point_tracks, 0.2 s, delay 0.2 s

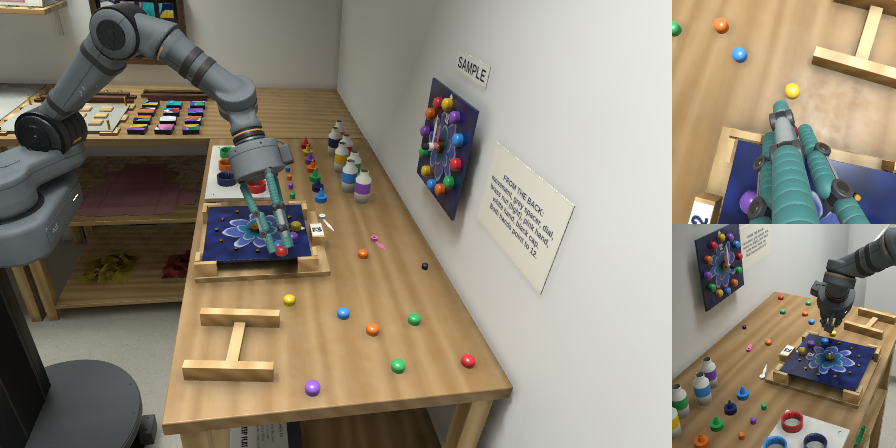R -106 37 899, 30 95 -1, -48 14 -86, 28. Camera 591, 6 -85 -52
0: (262.6, 183.3, 0.900)
1: (287.9, 239.7, 0.919)
2: (273.6, 244.1, 0.878)

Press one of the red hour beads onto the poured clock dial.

0: (244.4, 176.1, 0.934)
1: (263.5, 232.7, 0.944)
2: (249.6, 234.8, 0.913)
